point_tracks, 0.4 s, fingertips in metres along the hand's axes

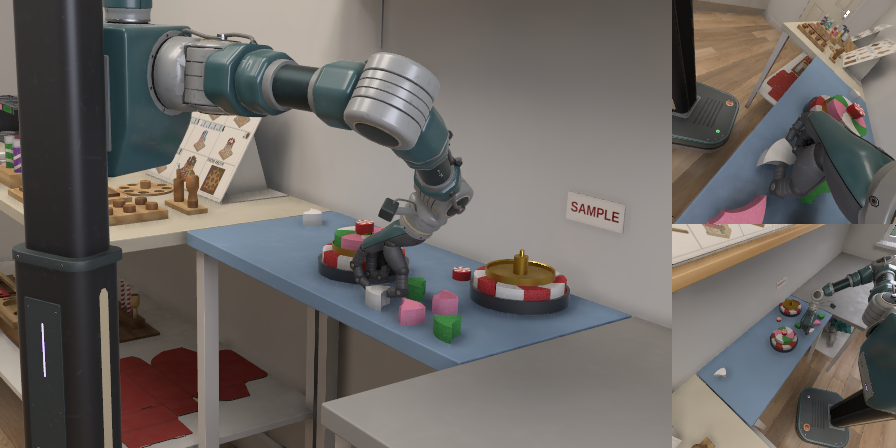R 70 117 1567, -7 97 21, -69 -20 70, 25, tips 16 19 107, 17 75 108, 7 44 74, -10 40 66, -22 39 60. Base. Camera 1307, 3 -97 -24
0: (383.1, 223.1, 1.542)
1: (387.3, 297.5, 1.552)
2: (367.8, 290.6, 1.583)
3 thumb: (0.016, 0.019, 0.107)
4 index: (0.017, 0.075, 0.108)
5 middle: (0.007, 0.044, 0.074)
6 ring: (-0.010, 0.040, 0.066)
7 little: (-0.022, 0.039, 0.060)
base: (0.000, 0.000, 0.000)

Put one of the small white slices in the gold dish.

0: (382.7, 225.4, 1.543)
1: (385.2, 299.1, 1.555)
2: (369.1, 293.4, 1.581)
3 thumb: (0.017, 0.023, 0.106)
4 index: (0.017, 0.066, 0.108)
6 ring: (-0.010, 0.040, 0.065)
7 little: (-0.021, 0.039, 0.059)
